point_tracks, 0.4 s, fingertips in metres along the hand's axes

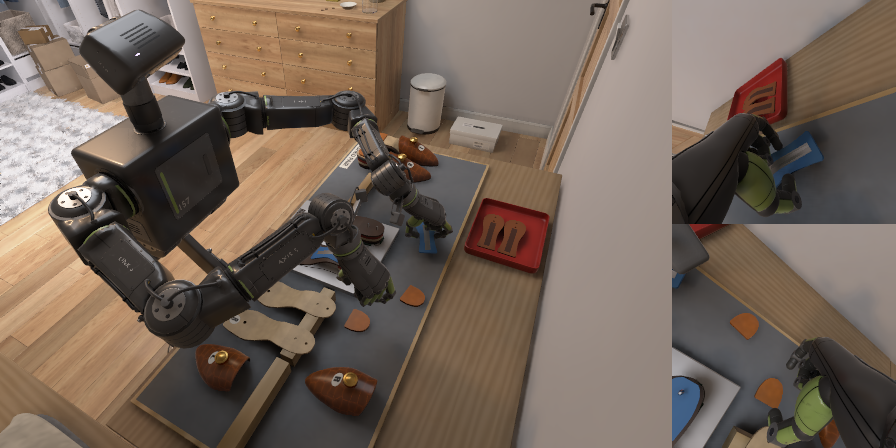R 56 143 829, -17 63 76, 87 46 -19, 37, tips 15 11 113, 15 83 114, 6 44 74, -10 40 66, -21 39 59. L 235 36 1020, 6 65 76, -99 -2 10, 21, tips 17 -22 107, 17 -71 108, 6 -44 69, -10 -41 61, -21 -40 55. Base. Camera 775, -5 -72 -69
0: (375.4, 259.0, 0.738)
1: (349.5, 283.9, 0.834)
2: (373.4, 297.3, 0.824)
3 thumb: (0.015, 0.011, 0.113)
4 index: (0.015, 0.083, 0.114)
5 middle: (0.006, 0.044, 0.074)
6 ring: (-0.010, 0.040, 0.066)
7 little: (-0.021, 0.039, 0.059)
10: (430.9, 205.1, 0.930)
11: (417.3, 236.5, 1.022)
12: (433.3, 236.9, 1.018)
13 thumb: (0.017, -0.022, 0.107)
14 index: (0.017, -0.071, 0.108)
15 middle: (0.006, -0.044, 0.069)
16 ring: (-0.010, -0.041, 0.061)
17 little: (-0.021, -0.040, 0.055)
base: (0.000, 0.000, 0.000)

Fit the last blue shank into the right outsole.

0: (375.3, 258.9, 0.738)
1: (349.4, 283.8, 0.834)
2: (373.3, 297.2, 0.824)
3 thumb: (0.015, 0.012, 0.113)
10: (425.6, 186.1, 0.894)
11: (416.8, 219.9, 0.988)
12: (427.5, 220.9, 0.982)
13 thumb: (0.017, -0.025, 0.106)
14 index: (0.018, -0.068, 0.107)
